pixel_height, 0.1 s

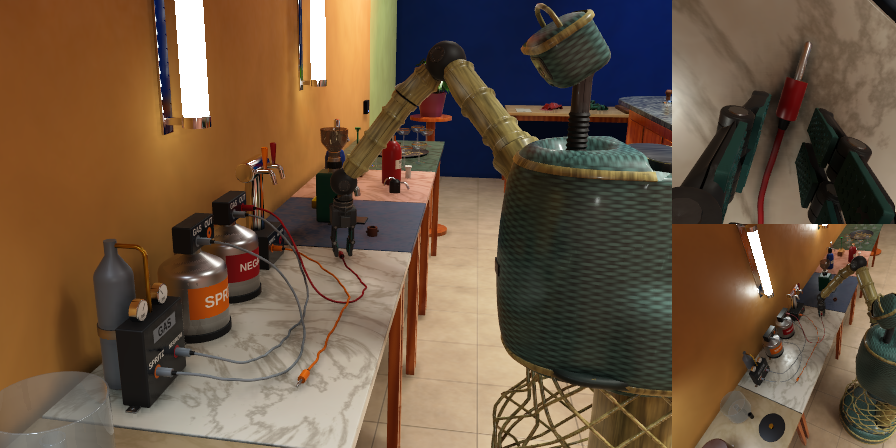R 18 683 2074, -2 99 10, 99 0 16, 33. Base. Camera 722, 0 28 96, 100 0 0

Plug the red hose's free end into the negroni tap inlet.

R341251027500500500501 B500500500
